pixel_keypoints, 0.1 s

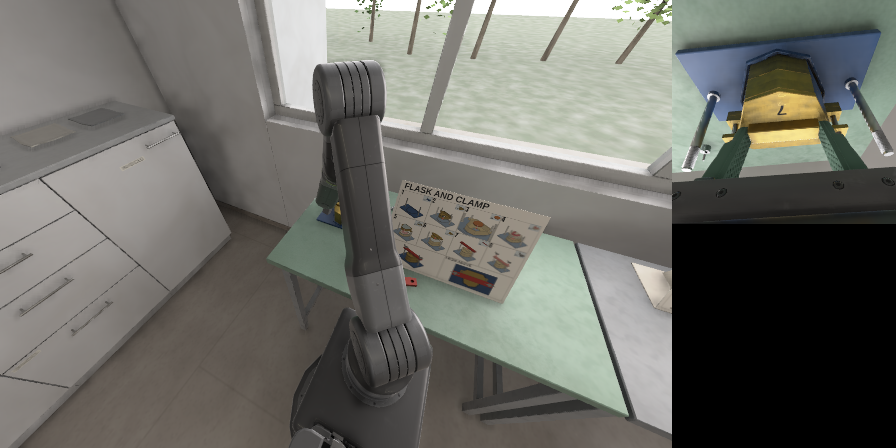R 38 -80 928, 20 29 94, -90 -32 29, 72. Base. Camera 1564, 0 -68 -73

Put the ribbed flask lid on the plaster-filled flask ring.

R503451500519475498497464502 B500500500
